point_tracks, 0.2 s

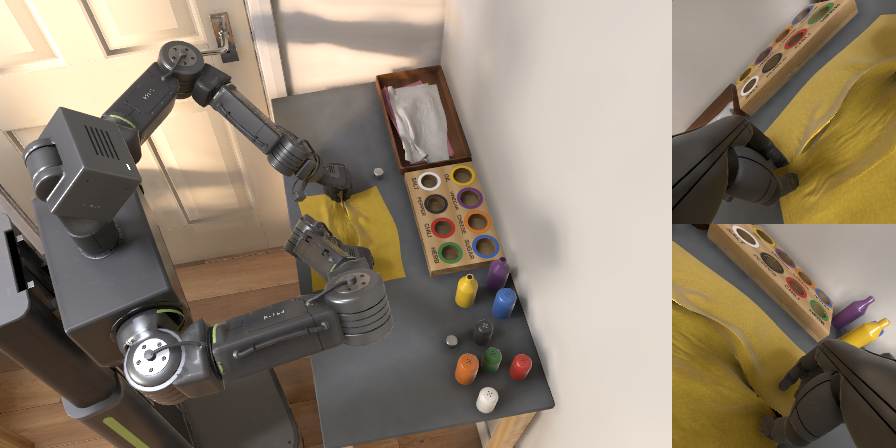R 45 102 1457, 4 53 85, 99 -15 4, 18, tips 12 18 104, 13 61 105, 5 36 62, -8 34 56, -17 33 50. L 9 -59 1562, 7 52 85, -99 16 -2, 0, tips 14 -36 103, 13 -48 104, 6 -38 53, -9 -36 47, -18 -35 43. Base. Camera 1311, -6 -52 -85
0: (354.6, 242.4, 1.356)
1: (346.9, 271.7, 1.457)
2: (364.4, 269.1, 1.458)
3: (0.012, 0.018, 0.104)
4: (0.013, 0.061, 0.105)
5: (0.005, 0.036, 0.062)
6: (-0.008, 0.034, 0.056)
7: (-0.017, 0.033, 0.050)
10: (335.4, 167.1, 1.460)
11: (334.6, 198.3, 1.562)
12: (343.1, 196.9, 1.562)
13: (0.014, -0.036, 0.103)
14: (0.013, -0.048, 0.104)
15: (0.006, -0.038, 0.053)
16: (-0.009, -0.036, 0.047)
17: (-0.018, -0.035, 0.043)
base: (0.000, 0.000, 0.000)

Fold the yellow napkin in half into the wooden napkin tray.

0: (354.2, 243.3, 1.359)
1: (347.0, 272.3, 1.460)
2: (364.3, 269.6, 1.461)
4: (0.012, 0.061, 0.105)
10: (335.6, 168.0, 1.463)
11: (334.5, 199.1, 1.565)
12: (343.0, 197.7, 1.566)
13: (0.015, -0.046, 0.099)
14: (0.015, -0.039, 0.101)
